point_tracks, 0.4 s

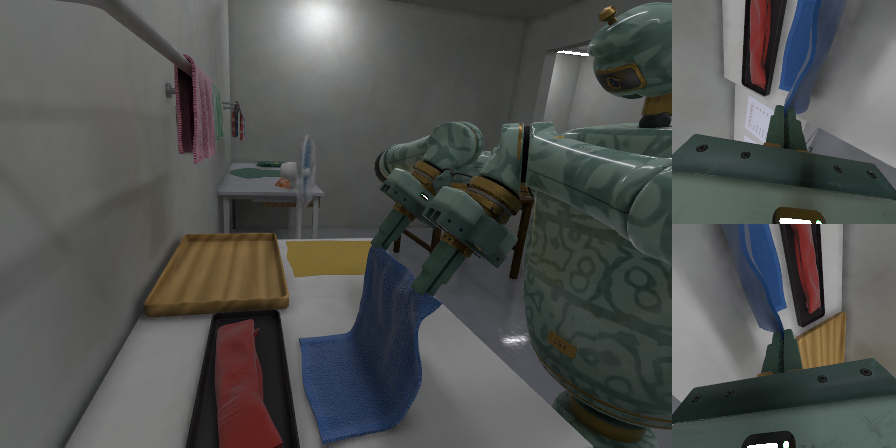R 78 33 621, -59 80 9, -77 -54 -34, 3. L 116 81 463, -58 81 8, 78 53 34, 3. Base. Camera 386, 6 -96 -26
0: (422.1, 186.5, 0.610)
1: (384.6, 245.3, 0.625)
2: (375.0, 238.4, 0.617)
10: (480.6, 210.7, 0.453)
11: (430.3, 289.5, 0.467)
12: (417.9, 281.1, 0.459)
base: (0.000, 0.000, 0.000)

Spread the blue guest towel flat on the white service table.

0: (432.8, 203.8, 0.623)
1: (402.4, 264.1, 0.643)
2: (391.6, 258.5, 0.634)
10: (493.7, 232.9, 0.468)
11: (452.3, 312.1, 0.486)
12: (438.7, 305.6, 0.478)
